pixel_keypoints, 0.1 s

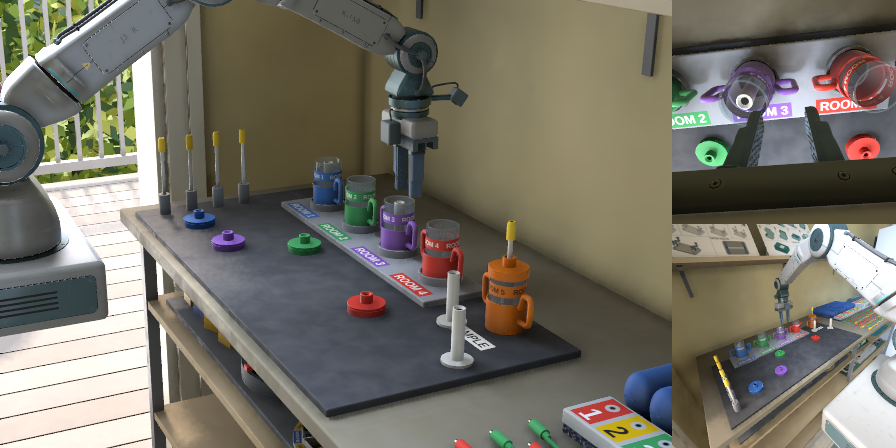R 120 -63 1725, 1 95 32, 42 29 -86, 38. Base. Camera 656, 0 -95 -33

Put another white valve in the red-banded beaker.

R582351470572451472590467468 B500500500
